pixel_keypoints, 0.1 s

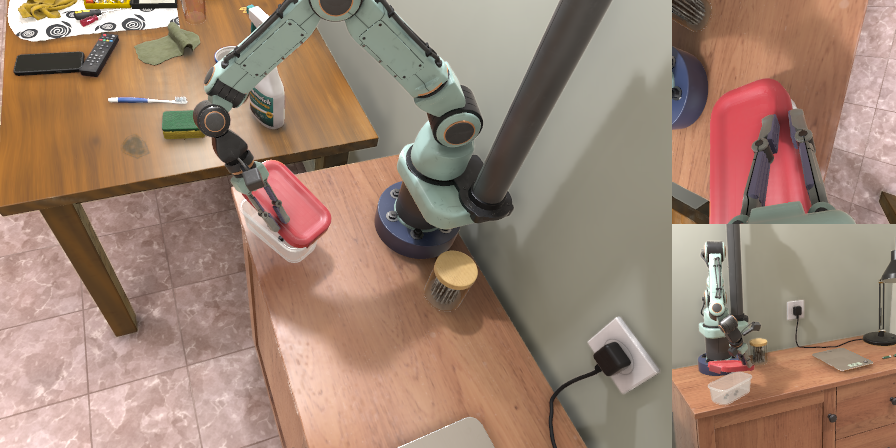R -101 -9 852, 42 74 53, -69 64 -33, 11. Camera 803, 9 -60 -79

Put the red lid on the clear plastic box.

R404414511444491508435502512
